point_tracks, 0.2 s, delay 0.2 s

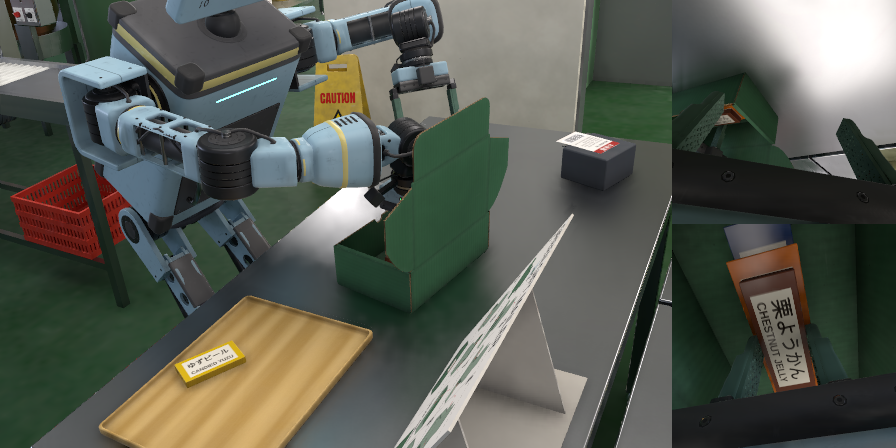R 143 40 1287, 8 87 49, -75 -27 60, 41. L 197 -214 1473, 19 98 5, 96 -20 18, 110. Base. Camera 710, -8 -87 -48
0: (410.2, 186.9, 1.229)
1: (425.7, 249.6, 1.268)
2: (398.7, 240.1, 1.305)
10: (417.5, 66.2, 1.467)
11: (456.3, 117.0, 1.485)
12: (399.1, 127.5, 1.461)
base: (0.000, 0.000, 0.000)

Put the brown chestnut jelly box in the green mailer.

0: (410.5, 187.0, 1.228)
1: (429.7, 251.0, 1.263)
2: (395.6, 239.1, 1.310)
10: (417.7, 66.1, 1.466)
11: (456.6, 117.0, 1.485)
12: (399.3, 127.5, 1.461)
